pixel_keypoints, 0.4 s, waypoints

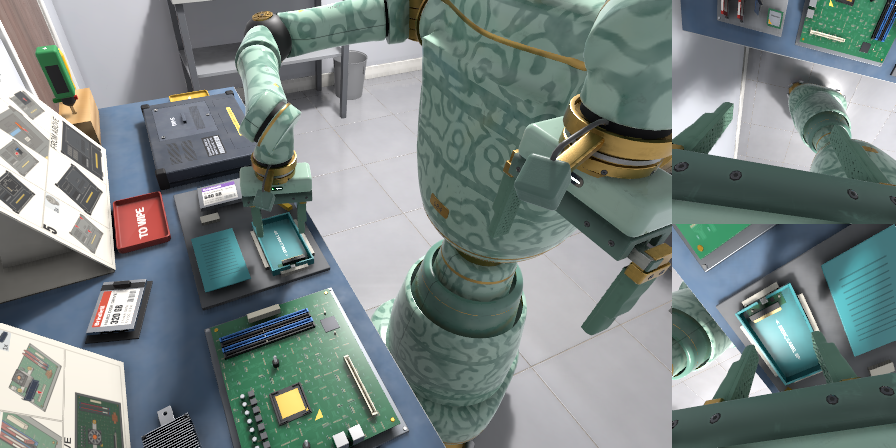R -98 6 755, -2 73 69, -99 9 -12, 62. L 188 39 382, -2 73 68, -40 -63 67, 110. Base. Camera 588, 2 -73 -68

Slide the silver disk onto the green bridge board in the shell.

R418385574448477540402453591 L766394502660494501766646501 B500500500
